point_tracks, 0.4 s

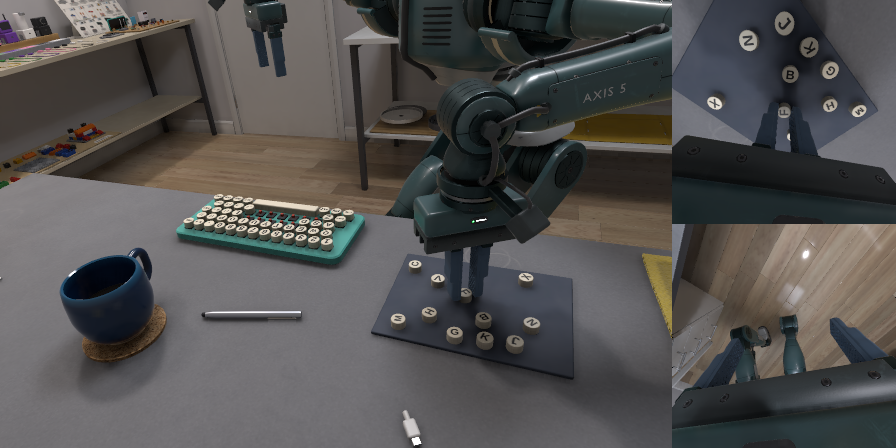R -135 -333 950, 10 85 52, -41 -44 80, 110. L 154 74 540, 10 85 52, -98 17 -8, 16. Base. Camera 385, -10 -85 -52
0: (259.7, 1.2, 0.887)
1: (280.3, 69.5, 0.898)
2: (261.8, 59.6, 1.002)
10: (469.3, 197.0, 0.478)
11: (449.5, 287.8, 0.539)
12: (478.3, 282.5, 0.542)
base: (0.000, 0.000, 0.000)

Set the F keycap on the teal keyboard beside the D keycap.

10: (468.7, 183.3, 0.470)
11: (455.2, 275.9, 0.532)
12: (471.5, 272.9, 0.533)
